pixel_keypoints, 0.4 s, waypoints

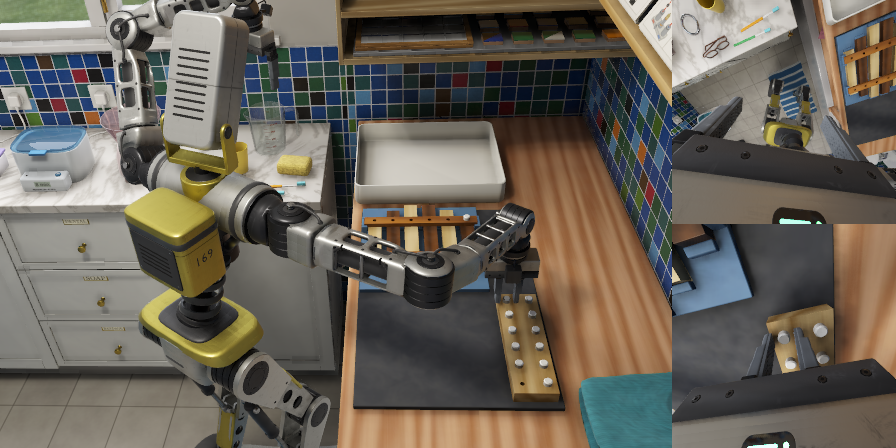R 376 160 1548, 6 80 60, 100 -1 -8, 28. L -188 -341 1641, 6 80 60, 78 34 -52, 110. Base. Camera 1132, -6 -80 -60

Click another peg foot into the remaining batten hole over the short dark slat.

R673544500663606499673606501 L412207500 B500500500
